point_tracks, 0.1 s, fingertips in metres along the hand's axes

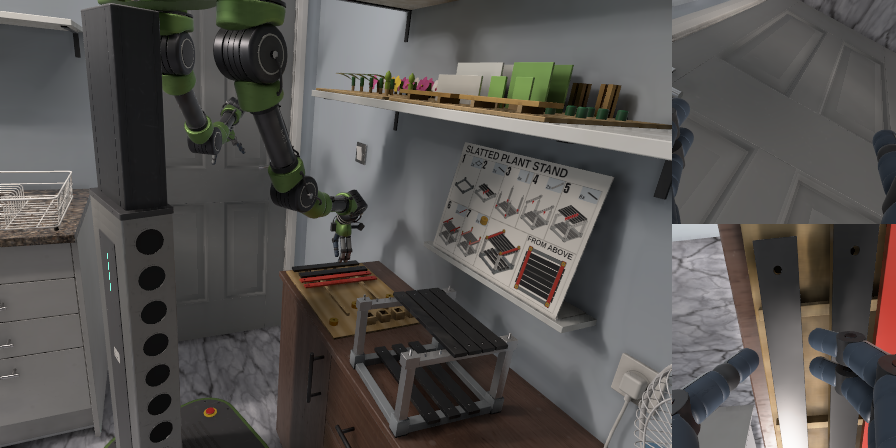R 15 119 1581, -8 95 31, 40 32 -86, 36, tips 0 -27 145, 12 26 147, -12 26 147. L -497 -315 1949, -6 68 73, -76 45 -47, 126, tips 0 75 145, 12 -74 147, -12 -74 147. Base. Camera 1471, 8 -94 -32
0: (341.7, 224.6, 1.543)
1: (335.9, 252.1, 1.605)
2: (342.0, 257.8, 1.557)
3 thumb: (0.000, -0.027, 0.145)
4 index: (0.012, 0.026, 0.147)
5 middle: (-0.012, 0.026, 0.147)
10: (223.6, 132.9, 1.861)
11: (212.9, 160.6, 1.915)
12: (240.8, 148.9, 1.984)
13 thumb: (0.000, 0.075, 0.145)
14 index: (0.012, -0.074, 0.147)
15 middle: (-0.012, -0.074, 0.147)
base: (0.000, 0.000, 0.000)

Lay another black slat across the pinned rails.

0: (341.4, 225.4, 1.543)
1: (335.6, 252.7, 1.606)
2: (341.8, 258.6, 1.558)
3 thumb: (0.000, -0.026, 0.145)
5 middle: (-0.012, 0.025, 0.147)
10: (223.5, 132.9, 1.861)
11: (212.9, 160.6, 1.914)
12: (240.8, 148.8, 1.983)
